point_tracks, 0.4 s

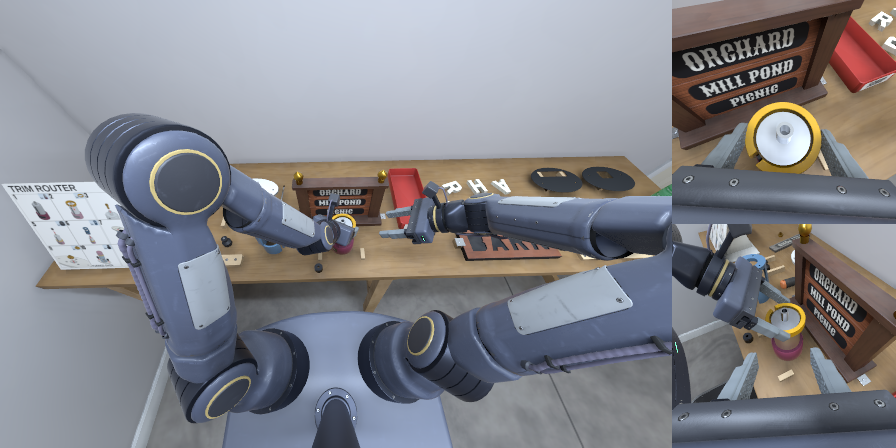R 143 0 613, -73 10 68, 37 -78 51, 60. L 19 4 707, 31 -13 94, 90 37 -24, 82. Base. Head -3 56. Camera 728, 0 -55 -83
0: (431.9, 218.1, 0.532)
1: (383.3, 234.7, 0.593)
2: (390.6, 212.1, 0.634)
10: (328.4, 230.1, 0.594)
11: (356.0, 230.2, 0.694)
12: (326.9, 218.3, 0.719)
base: (0.000, 0.000, 0.000)
head: (-0.056, 0.983)

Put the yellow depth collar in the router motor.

0: (432.0, 218.3, 0.532)
1: (383.3, 234.9, 0.592)
2: (390.6, 212.3, 0.633)
10: (328.4, 230.3, 0.597)
11: (354.4, 230.2, 0.698)
12: (328.2, 219.5, 0.721)
